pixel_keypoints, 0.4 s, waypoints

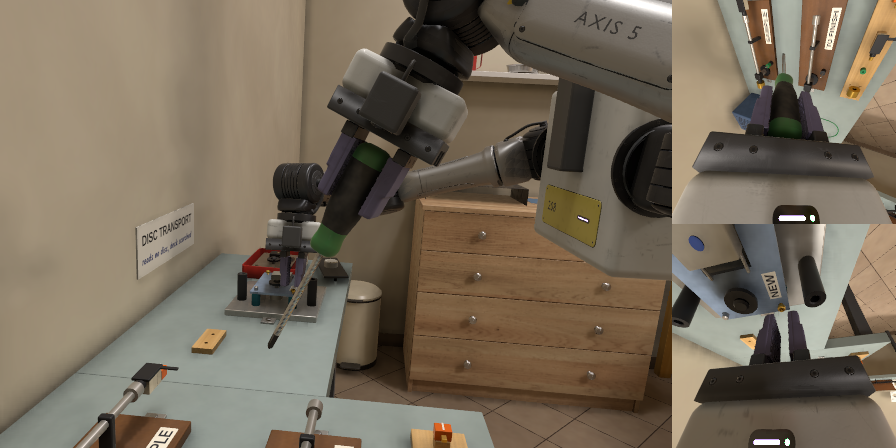R -78 99 899, -7 100 -5, 100 7 -7, 13. L 16 -27 424, -47 86 21, 83 51 -21, 29. Base. Camera 350, 5 -98 -20

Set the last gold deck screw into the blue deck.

R475440512453534518471538530 L551271673508450673491436656 B500500500
